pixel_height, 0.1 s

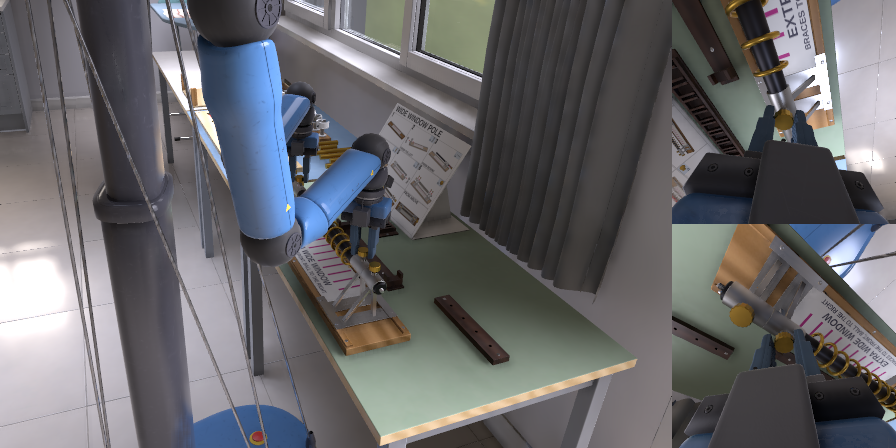R 86 625 1078, 0 100 1, -94 0 34, 27. L -74 625 1464, 0 100 0, -99 0 10, 26. Base. Camera 781, 2 46 89, 100 -4 0

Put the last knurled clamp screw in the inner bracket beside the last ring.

R363249155499502500511 L299176155500502500513 B500500500
